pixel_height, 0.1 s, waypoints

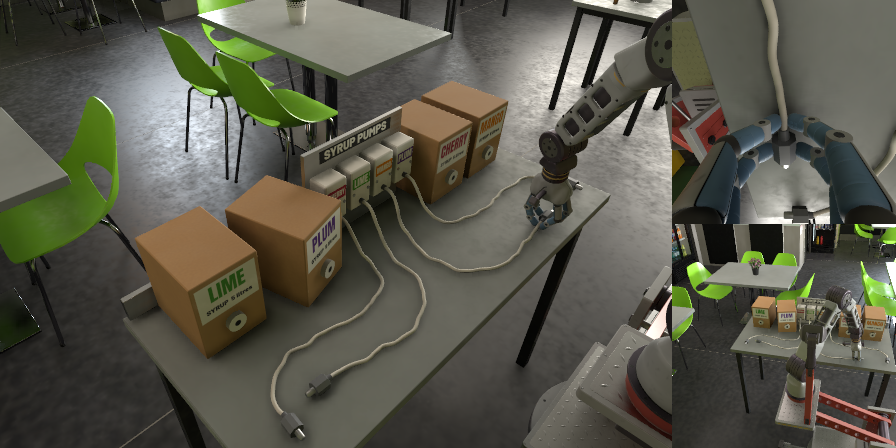R 534 816 1000, 12 99 12, -69 0 72, 4, tips 18 -9 147, 18 11 148, -18 19 146, -18 -19 146. Camera 836, -1 64 77, 100 1 0

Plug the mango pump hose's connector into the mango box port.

R545212040500500500496t500528484i500458473m500464481r500536481
